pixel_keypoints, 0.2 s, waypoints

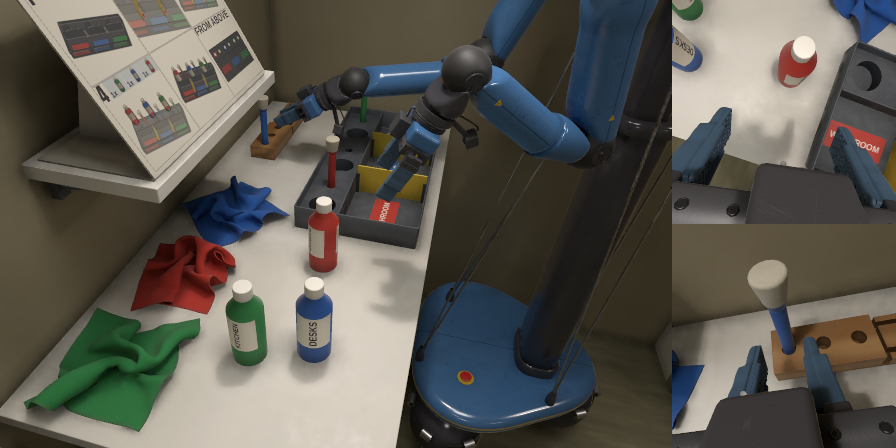R -140 -281 1300, -83 27 48, 25 -59 77, 36. L 89 -84 875, -49 66 56, 8 -61 79, 94. Base. Camera 704, 3 -79 -62

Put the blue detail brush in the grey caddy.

R474317508434349507441337507 L589350500 B500500500
